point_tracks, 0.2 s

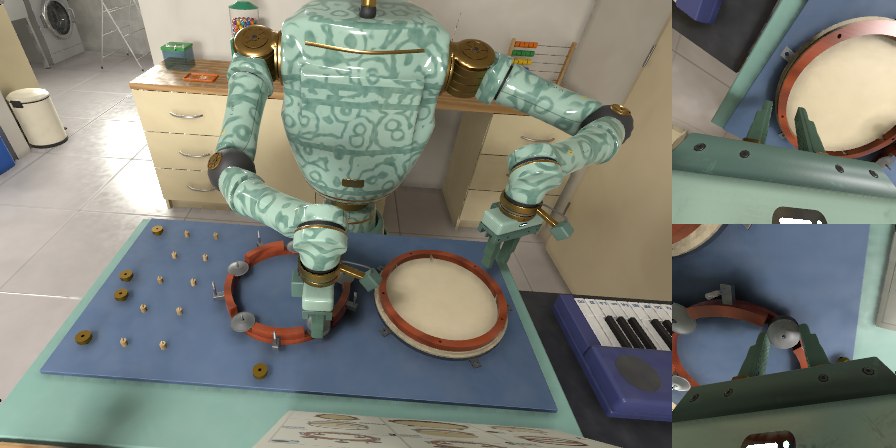R -32 174 665, -5 78 62, -2 62 -78, 41. L 327 71 751, -4 78 62, -93 20 -32, 32. Base. Camera 603, 5 -78 -62
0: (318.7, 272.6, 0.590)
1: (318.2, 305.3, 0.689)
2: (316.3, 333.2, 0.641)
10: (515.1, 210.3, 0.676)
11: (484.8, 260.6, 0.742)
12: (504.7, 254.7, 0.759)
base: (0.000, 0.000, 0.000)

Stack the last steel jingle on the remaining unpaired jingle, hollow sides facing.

0: (318.3, 276.7, 0.597)
1: (317.8, 310.9, 0.692)
2: (316.2, 334.1, 0.651)
10: (515.1, 210.3, 0.676)
11: (484.8, 260.5, 0.742)
12: (504.7, 254.6, 0.759)
